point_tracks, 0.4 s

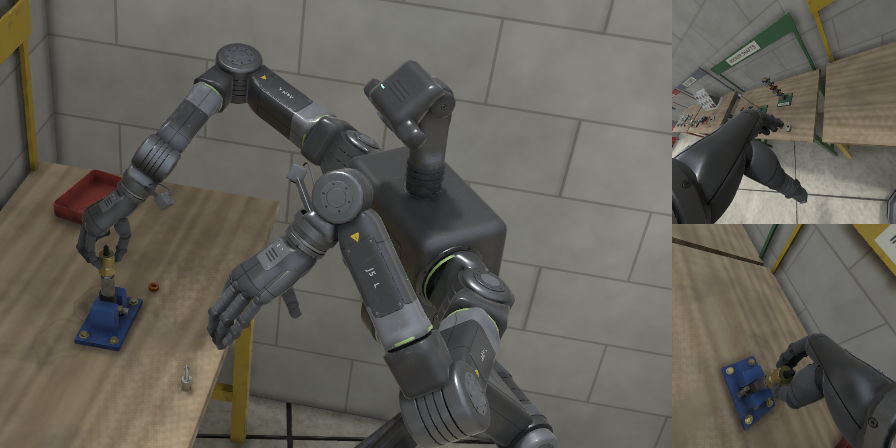R -435 65 1935, -9 81 59, -89 20 -41, 22, tips 15 28 124, 23 65 125, 6 66 125, -10 41 57, -22 42 51. L -109 131 1390, -9 81 58, 90 -19 40, 96, tips 15 12 123, 21 -106 124, 4 -106 125, -13 -107 122, -28 -104 102. Base. Camera 1381, 10 -81 -58
0: (103.5, 205.8, 1.865)
1: (117.0, 254.9, 1.944)
2: (95.3, 259.6, 1.926)
3: (0.015, 0.028, 0.124)
4: (0.023, 0.065, 0.125)
5: (0.006, 0.066, 0.125)
6: (-0.010, 0.041, 0.057)
7: (-0.022, 0.042, 0.051)
10: (259.3, 249.7, 1.320)
11: (293.7, 309.8, 1.413)
12: (214.8, 328.7, 1.367)
13: (0.015, 0.012, 0.123)
14: (0.021, -0.106, 0.124)
15: (0.004, -0.106, 0.125)
16: (-0.013, -0.107, 0.122)
17: (-0.028, -0.104, 0.102)
base: (0.000, 0.000, 0.000)

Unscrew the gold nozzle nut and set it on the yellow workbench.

0: (103.0, 202.5, 1.862)
1: (111.7, 252.2, 1.939)
2: (98.9, 256.9, 1.923)
3: (0.016, 0.042, 0.120)
4: (0.023, 0.059, 0.124)
5: (0.006, 0.059, 0.123)
6: (-0.010, 0.043, 0.056)
10: (259.0, 249.9, 1.319)
11: (293.4, 310.0, 1.413)
12: (214.5, 328.9, 1.366)
